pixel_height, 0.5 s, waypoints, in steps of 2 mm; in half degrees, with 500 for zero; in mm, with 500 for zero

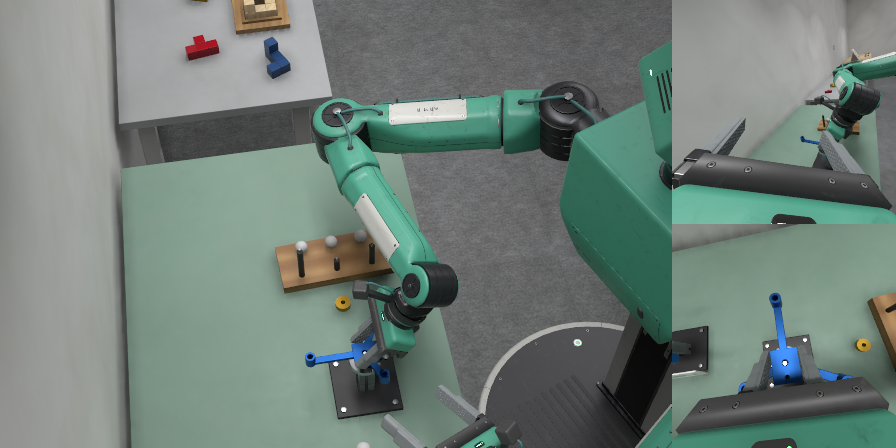R 3 1578 902, -53 84 -8, -16 0 99, 39. L 82 1351 674, -69 7 72, 68 43 60, 110. Camera 2488, -2 80 60, 100 3 0

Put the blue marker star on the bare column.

R360352450500500500490 L417409569500500500500
